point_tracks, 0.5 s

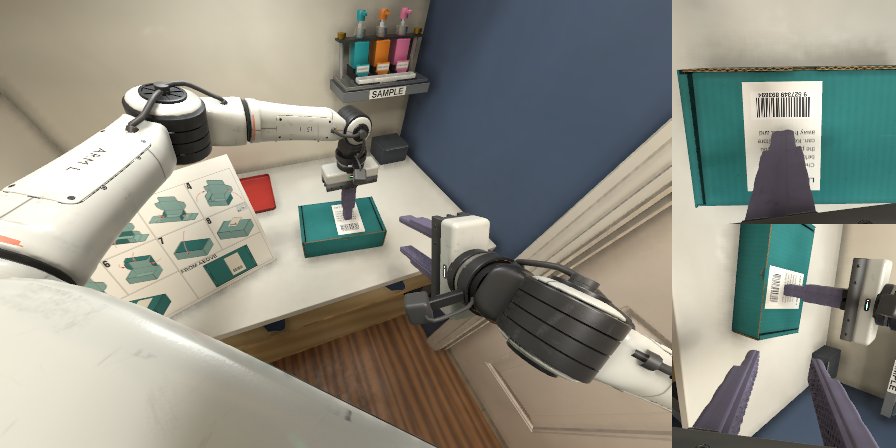R 138 22 428, -15 -23 96, -10 -96 -24, 50. L 33 -28 645, 0 66 75, -95 23 -21, 0. Base. Head 21 49. Camera 551, 0 -66 -75
0: (446.2, 258.1, 0.313)
1: (407.4, 251.4, 0.437)
2: (406.6, 216.5, 0.420)
10: (348.3, 179.9, 0.554)
11: (343.0, 214.1, 0.643)
12: (349.5, 212.6, 0.647)
base: (0.000, 0.000, 0.000)
head: (0.374, 0.851)

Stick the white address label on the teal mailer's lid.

0: (498.0, 255.6, 0.300)
1: (442.9, 249.5, 0.424)
2: (443.6, 213.4, 0.407)
10: (349.8, 177.6, 0.534)
11: (344.1, 213.4, 0.622)
12: (350.9, 211.8, 0.627)
head: (0.372, 0.851)
